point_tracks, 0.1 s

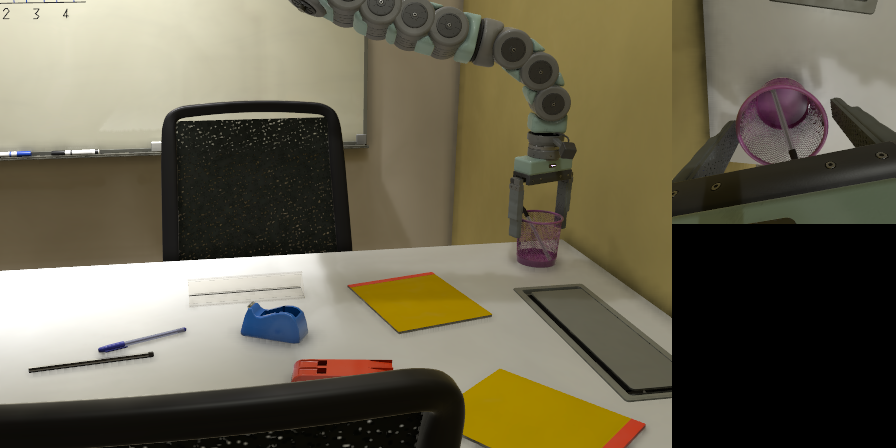R 406 5 1494, 0 95 30, -87 15 -46, 110. Base. Camera 535, 0 -95 -31
0: (542.0, 167.0, 1.457)
1: (560.7, 220.5, 1.524)
2: (512.2, 230.2, 1.464)
base: (0.000, 0.000, 0.000)

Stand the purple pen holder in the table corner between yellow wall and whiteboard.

0: (544.2, 152.0, 1.448)
1: (563.1, 206.4, 1.514)
2: (514.3, 215.7, 1.455)
